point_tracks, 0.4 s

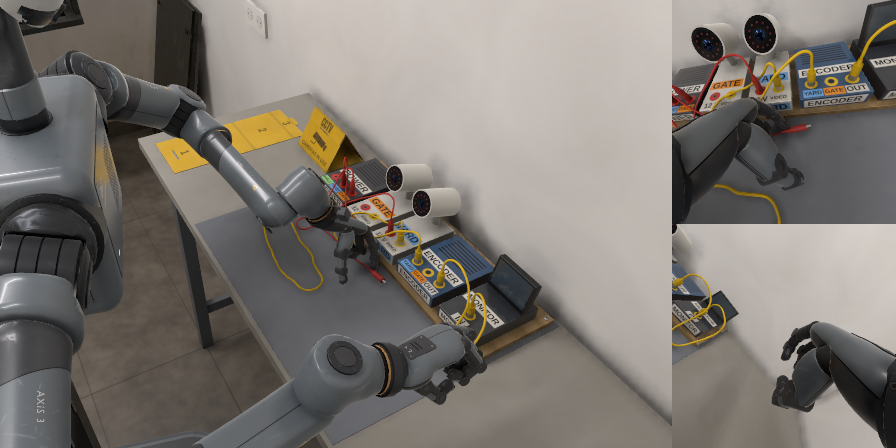R 171 209 860, 58 61 55, 68 -73 9, 13, tips 17 26 108, 26 66 109, 6 44 75, -13 40 67. L 43 90 1275, 13 95 29, -63 30 -71, 48, tips 17 -3 124, 27 -90 125, 6 -44 75, -13 -40 67. Base. Camera 927, 1 -76 -65
0: (415.9, 331.0, 0.794)
1: (452.5, 385.0, 0.859)
2: (468.2, 367.1, 0.862)
3: (0.017, 0.026, 0.108)
4: (0.026, 0.066, 0.109)
5: (0.006, 0.044, 0.075)
6: (-0.013, 0.040, 0.067)
10: (348.9, 210.9, 1.240)
11: (345.7, 273.5, 1.251)
12: (366.1, 261.8, 1.299)
13: (0.017, -0.003, 0.124)
14: (0.027, -0.090, 0.125)
15: (0.006, -0.044, 0.075)
16: (-0.013, -0.040, 0.067)
base: (0.000, 0.000, 0.000)

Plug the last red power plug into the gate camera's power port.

0: (415.8, 331.1, 0.795)
1: (452.5, 385.2, 0.859)
2: (468.3, 367.1, 0.862)
4: (0.026, 0.067, 0.109)
10: (337.9, 215.7, 1.231)
11: (334.8, 278.8, 1.241)
12: (355.7, 266.7, 1.289)
